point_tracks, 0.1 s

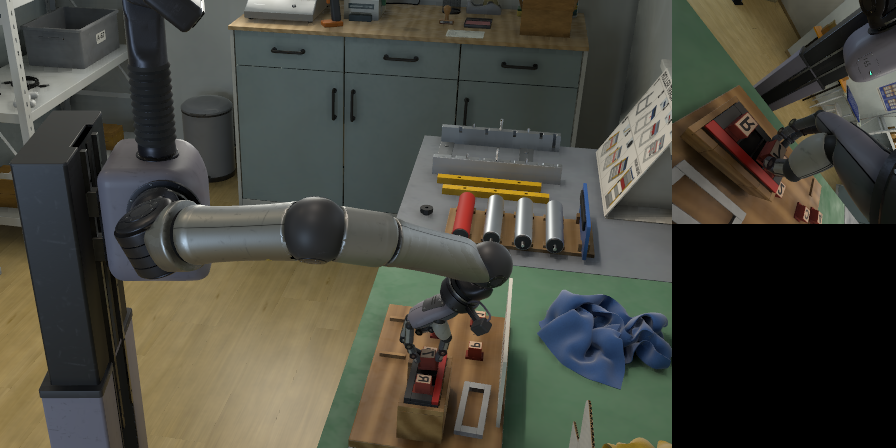R 147 211 1391, 9 85 53, -97 -6 25, 20, tips 13 22 104, 20 54 106, 6 55 105, -8 36 47. Base. Camera 951, 0 -89 -46
0: (423.6, 293.7, 1.328)
1: (438.4, 354.4, 1.386)
2: (413.8, 352.1, 1.396)
3: (0.013, 0.022, 0.104)
4: (0.020, 0.054, 0.106)
5: (0.006, 0.055, 0.105)
6: (-0.008, 0.036, 0.047)
base: (0.000, 0.000, 0.000)

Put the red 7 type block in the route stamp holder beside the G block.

0: (423.0, 297.6, 1.330)
1: (433.3, 357.6, 1.390)
2: (418.0, 356.2, 1.396)
3: (0.015, 0.031, 0.102)
4: (0.020, 0.048, 0.105)
5: (0.005, 0.052, 0.104)
